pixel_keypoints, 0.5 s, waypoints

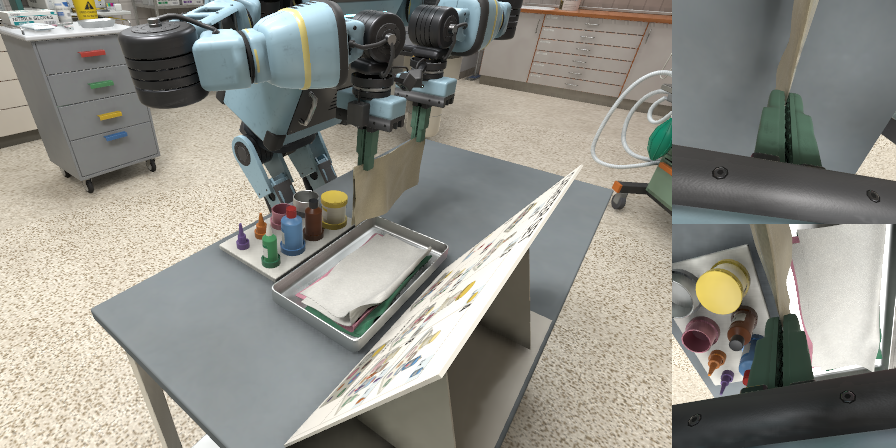R 54 -112 718, -4 85 52, 78 35 -51, 2. L 175 -190 844, -2 84 54, -78 -35 52, 2. Base. Camera 472, 3 -84 -54

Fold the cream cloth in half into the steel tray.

R534306500525405498533409502 L589279499577365498584367502 B499420500
